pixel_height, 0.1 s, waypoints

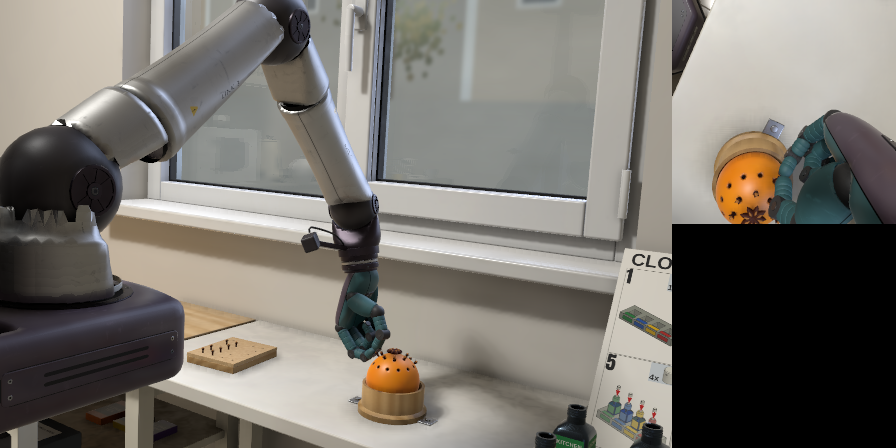R 83 333 1087, 54 66 -53, -45 75 49, 0, tips 18 38 106, 19 52 108, 7 43 67, -10 42 60, -21 41 55. Base. Camera 410, 1 12 99, 100 -5 0

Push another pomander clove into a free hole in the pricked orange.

R380358073499504503500t500502499i500498499m500500500r500500500l500500500 B500499500
